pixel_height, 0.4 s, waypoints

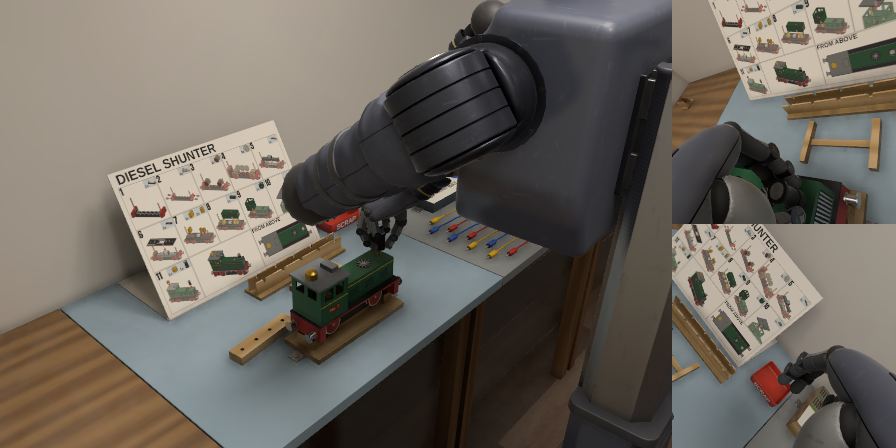R 183 442 1260, 0 100 0, -93 0 37, 78, tips 15 0 124, 24 93 126, 7 93 126, -10 40 66, -21 39 59. L 87 629 1084, -4 100 3, 100 5 -7, 12, tips 15 -31 124, 24 -60 126, 6 -58 125, -11 -43 56, -22 -42 51. Base. Camera 774, 0 48 88, 100 0 0

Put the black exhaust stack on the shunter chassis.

R425117332500499500501t500499500i500500500m500500500r500500499l500500500 L379245135499500498488t501491498i499505499m500503499r500500500l501501501 B500500500
